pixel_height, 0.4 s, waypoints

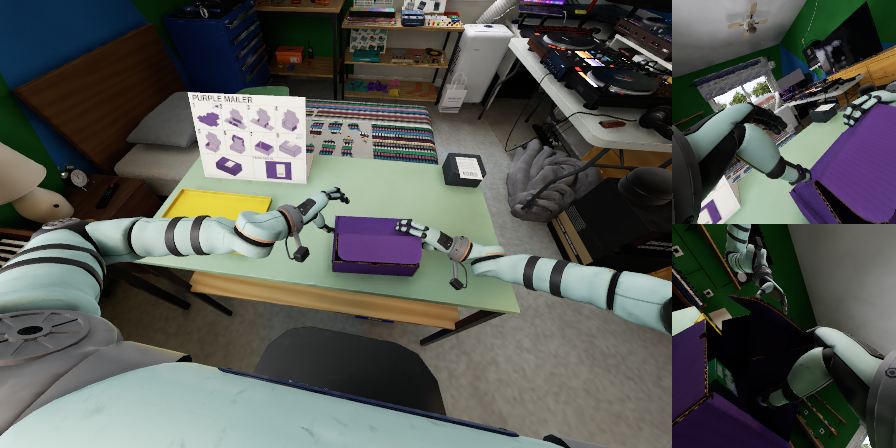R 183 517 323, -67 56 48, -56 -81 16, 64, tips 13 1 105, 18 78 106, 4 78 105. L 1 424 324, 57 79 23, -40 52 -75, 64, tips 13 -1 105, 18 -77 105, 3 -78 105. Base. Head 10 52. Camera 641, -1 82 57, 100 1 0

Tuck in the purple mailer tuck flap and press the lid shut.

R404235123500500500498t501502500i500499500m500500500 L351222208476478500499t500499500i500500500m500500500 B500500500
